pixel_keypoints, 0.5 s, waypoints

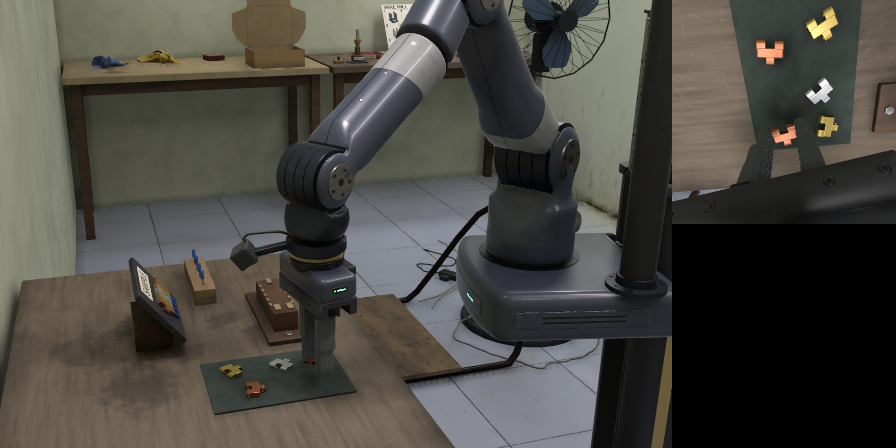R -23 158 955, 0 95 32, -48 -28 83, 26. Camera 490, 0 -95 -32

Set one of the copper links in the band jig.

R461472552456615553468597547
